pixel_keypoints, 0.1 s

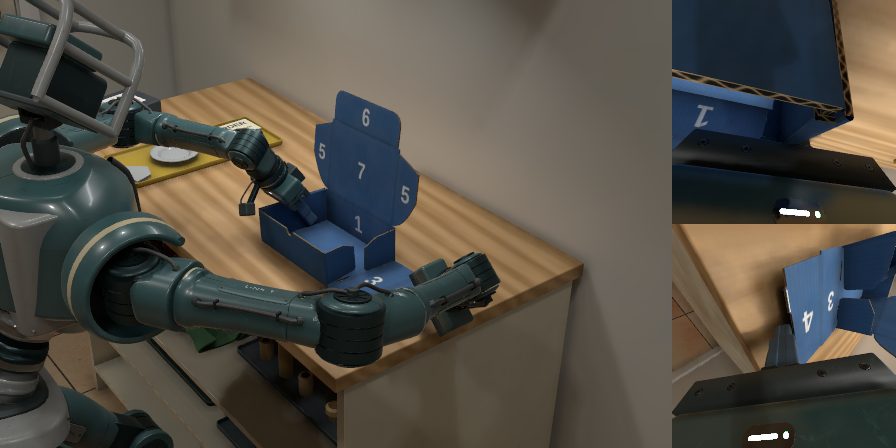R 135 149 1641, -35 33 88, -44 -88 16, 0. L -56 -15 1924, 50 59 63, -56 -34 76, 9. Base. Camera 964, 0 -87 -50

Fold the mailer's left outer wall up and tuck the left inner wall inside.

R607589500578626500572606500 L438438502468490501474497503
